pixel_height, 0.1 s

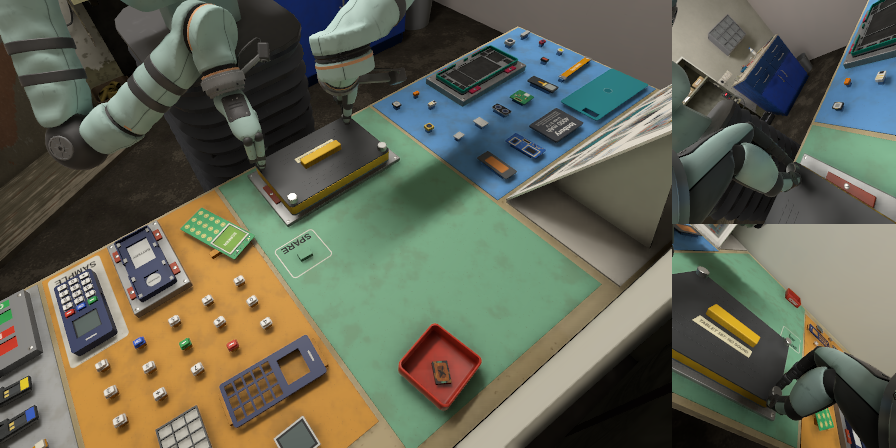R -169 457 482, 0 100 0, 35 0 -94, 4, tips 13 28 104, 13 51 105, 6 38 53. L -23 456 585, 0 100 1, 19 1 -98, 4, tips 12 -27 105, 13 -51 106, 5 -37 53. Base. Camera 500, -7 80 59, 100 9 0

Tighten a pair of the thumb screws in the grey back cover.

R259158044500481500502t500498500i500500500m500500500 L344113043499481499501t500500500i500499500m500500501 B500500500
